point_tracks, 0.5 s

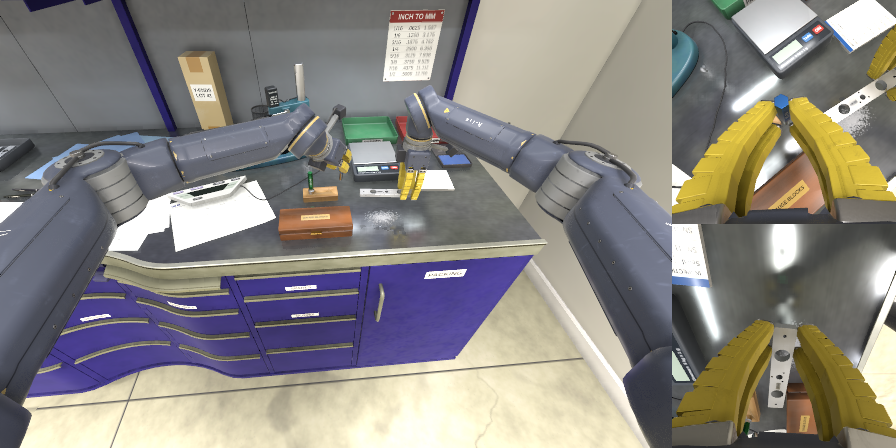R 203 -90 824, 0 72 70, -3 70 -72, 23. L 13 -168 794, 34 7 94, 87 35 -35, 9. Camera 588, 0 -71 -70
0: (413.8, 154.6, 0.740)
1: (404.8, 187.1, 0.839)
2: (407.0, 196.3, 0.809)
10: (323.1, 148.8, 0.682)
11: (344.3, 163.6, 0.789)
12: (335.2, 160.8, 0.799)

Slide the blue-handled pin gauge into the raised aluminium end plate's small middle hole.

0: (412.7, 153.3, 0.744)
1: (403.6, 187.7, 0.836)
2: (406.3, 192.5, 0.820)
10: (335.1, 155.0, 0.660)
11: (364.1, 172.8, 0.750)
12: (359.0, 169.4, 0.762)
